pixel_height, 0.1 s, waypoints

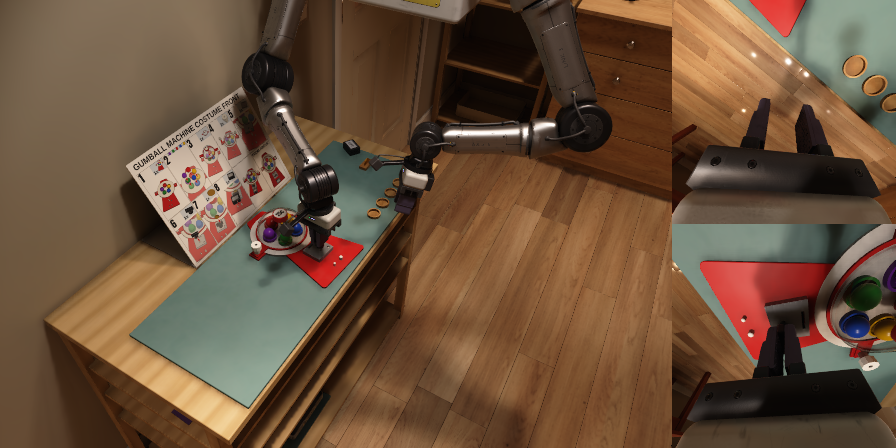R -38 929 922, 0 100 0, -81 0 59, 7. L 167 861 973, -25 95 -18, 7 21 98, 34. Base. Camera 999, 0 69 72, 100 0 0

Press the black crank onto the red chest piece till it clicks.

R319237067500500500493 L402203139500500501500 B500500500
